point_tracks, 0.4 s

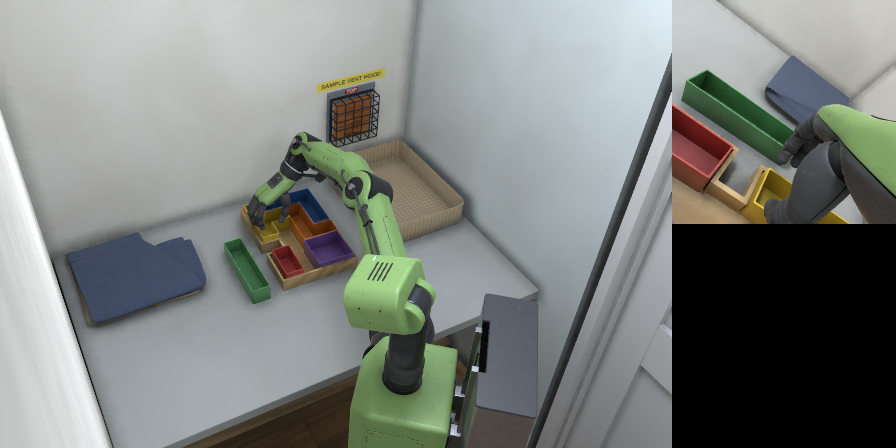R -168 -8 1861, -5 77 64, -88 27 -39, 43, tips 15 22 124, 21 77 125, 4 83 125, -13 83 122. Base. Camera 1305, 2 -76 -65
0: (271.4, 183.7, 1.784)
1: (282.4, 217.0, 1.874)
2: (260.6, 223.3, 1.849)
3: (0.015, 0.022, 0.124)
4: (0.021, 0.077, 0.125)
5: (0.004, 0.083, 0.125)
6: (-0.013, 0.083, 0.122)
base: (0.000, 0.000, 0.000)

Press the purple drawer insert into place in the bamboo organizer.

0: (302.1, 190.5, 1.796)
1: (316.5, 231.6, 1.853)
2: (293.4, 237.6, 1.819)
3: (0.015, 0.014, 0.124)
4: (0.021, 0.079, 0.125)
5: (0.004, 0.079, 0.125)
6: (-0.013, 0.080, 0.122)
